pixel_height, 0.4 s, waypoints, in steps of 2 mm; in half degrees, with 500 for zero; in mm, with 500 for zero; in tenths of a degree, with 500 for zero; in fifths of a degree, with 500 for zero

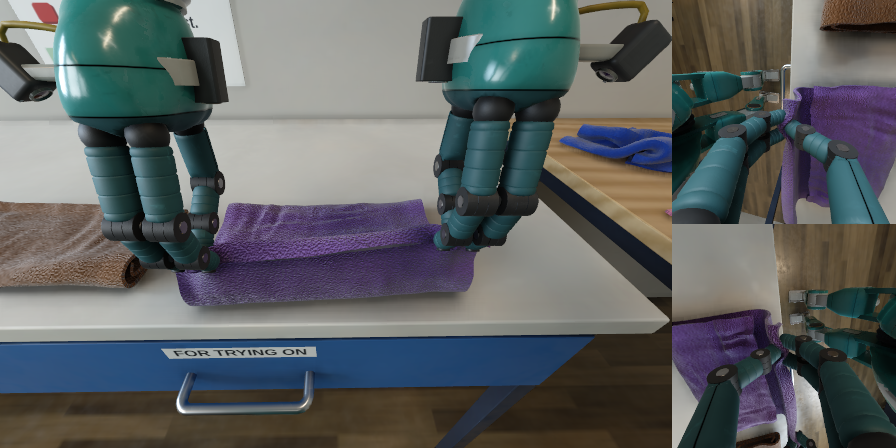R 95 134 159, 0 98 -22, -2 -22 -98, 0, tips 0 -11 145, 12 3 147, -12 4 146. L -107 143 147, -1 98 -21, 3 21 98, 0, tips 0 9 145, 12 -5 147, -12 -5 147. Base. Head 0 39. Camera 1054, 0 63 78, 100 0 0

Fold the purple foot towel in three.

R446200462496500500500t500522488i500480489m500482490 L206221457496500500500t500476487i500521489m500519489 B501500500 E499500
